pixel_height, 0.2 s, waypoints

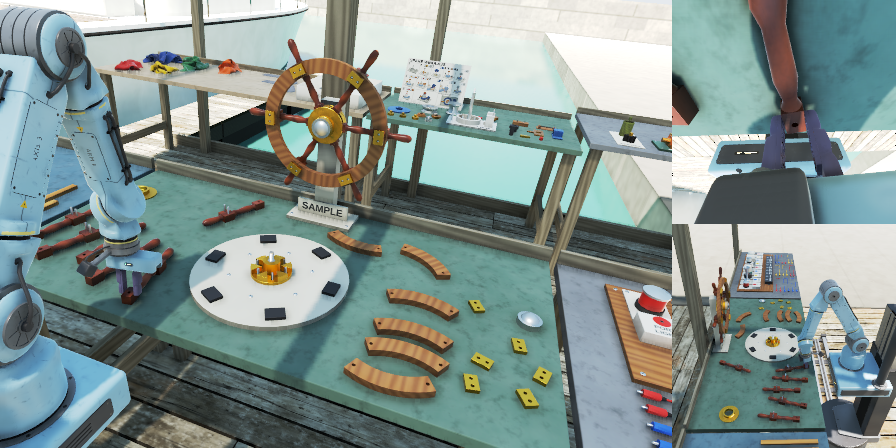R -409 623 791, -1 99 -14, 99 0 -13, 21. Base. Camera 651, 4 48 88, 100 -8 0

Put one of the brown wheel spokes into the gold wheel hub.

R129261093500501501479 B500500500
